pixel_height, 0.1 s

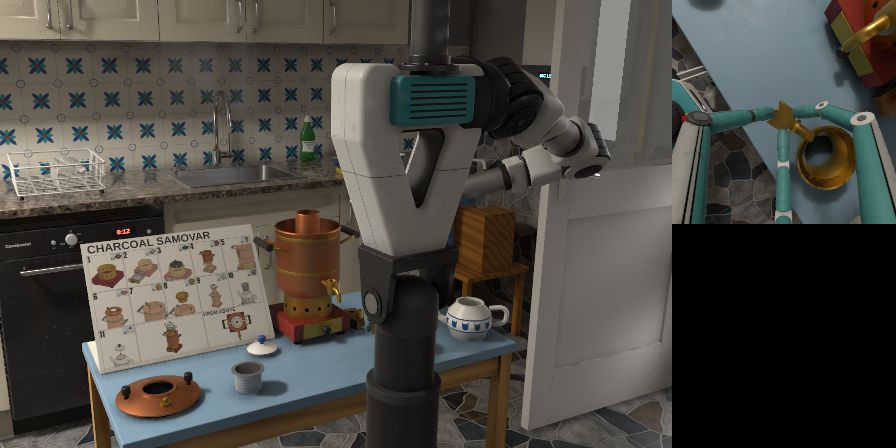R 88 599 1410, -32 94 14, 51 5 86, 24, tips 0 -19 199, 17 9 199, -16 8 199. Base. Camera 698, 0 25 97, 100 -1 0

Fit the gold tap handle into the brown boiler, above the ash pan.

R369316115498516517485t500504499i495497498m506496498 B500500500
